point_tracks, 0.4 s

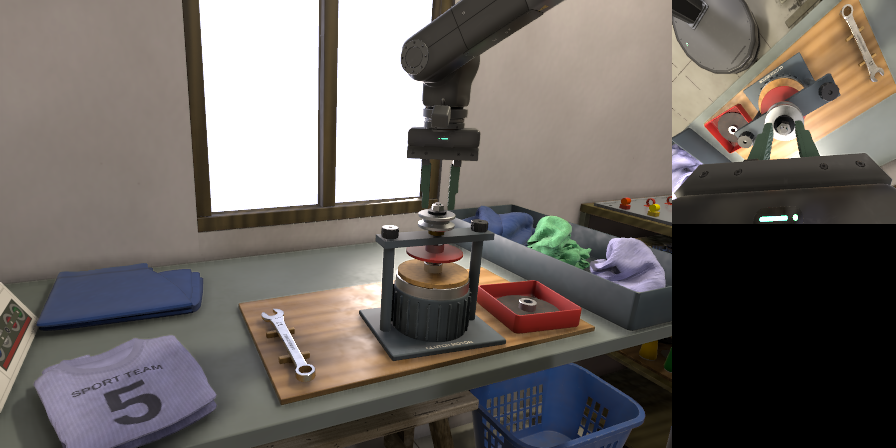R 172 -38 774, -1 96 28, -98 -7 19, 31. Base. Camera 423, 2 -96 -28
0: (442.7, 127.8, 0.740)
1: (452.8, 201.1, 0.769)
2: (421.9, 199.4, 0.779)
base: (0.000, 0.000, 0.000)

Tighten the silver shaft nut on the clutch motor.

0: (443.3, 128.1, 0.740)
1: (447.5, 198.7, 0.788)
2: (427.0, 202.6, 0.759)
